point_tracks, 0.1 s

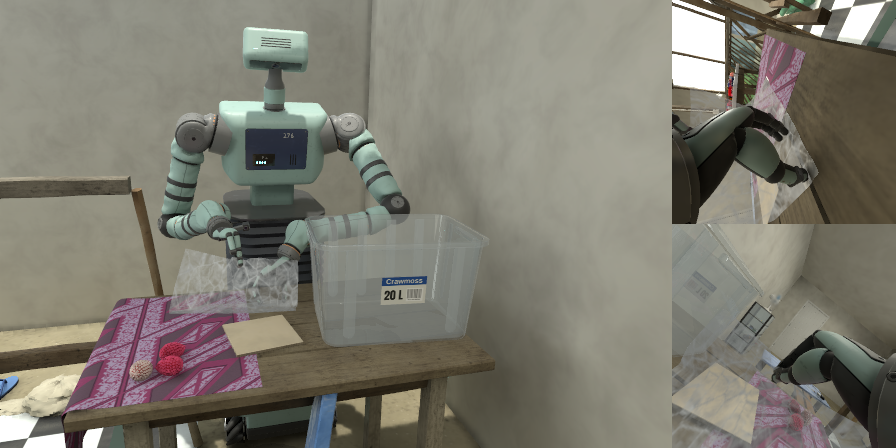R -233 93 1093, 35 89 -29, 27 -39 -88, 0, tips 11 36 105, 14 45 106, 5 38 53. L -172 202 1215, 11 96 -26, 94 -2 35, 52, tips 11 -7 105, 17 -72 105, 4 -71 105. Camera 1109, 2 -97 -24
0: (224.7, 217.4, 1.127)
1: (238.1, 262.8, 1.102)
2: (238.8, 260.2, 1.084)
3: (0.011, 0.036, 0.105)
4: (0.014, 0.045, 0.106)
5: (0.005, 0.038, 0.053)
10: (267.6, 254.6, 1.246)
11: (284.0, 297.3, 1.228)
12: (257.6, 299.2, 1.203)
13: (0.011, -0.007, 0.105)
14: (0.017, -0.072, 0.105)
15: (0.004, -0.071, 0.105)

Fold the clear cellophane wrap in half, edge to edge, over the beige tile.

0: (224.8, 215.7, 1.127)
1: (238.2, 261.1, 1.101)
2: (238.9, 258.4, 1.083)
3: (0.014, 0.051, 0.100)
4: (0.017, 0.029, 0.100)
10: (267.8, 254.9, 1.246)
11: (284.1, 297.6, 1.228)
12: (257.7, 299.6, 1.203)
13: (0.014, -0.007, 0.105)
14: (0.017, -0.071, 0.105)
